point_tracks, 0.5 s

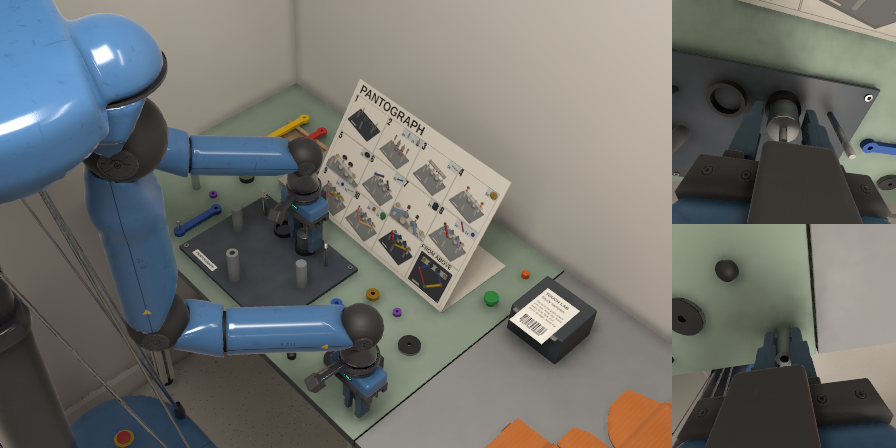R 38 321 1560, -1 70 71, 67 53 -52, 18. L -63 29 1820, 0 70 71, 67 53 -52, 47. Base. Camera 2146, 0 -70 -72
0: (358.0, 363.4, 1.474)
1: (349.1, 396.1, 1.570)
2: (363.4, 409.6, 1.550)
10: (303.3, 195.0, 1.735)
11: (315.2, 245.6, 1.803)
12: (294.1, 228.1, 1.838)
base: (0.000, 0.000, 0.000)

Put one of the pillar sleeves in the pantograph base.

0: (357.7, 355.8, 1.471)
1: (352.1, 392.0, 1.562)
2: (359.8, 399.3, 1.551)
10: (303.1, 189.6, 1.724)
11: (315.1, 240.6, 1.792)
12: (293.9, 223.2, 1.827)
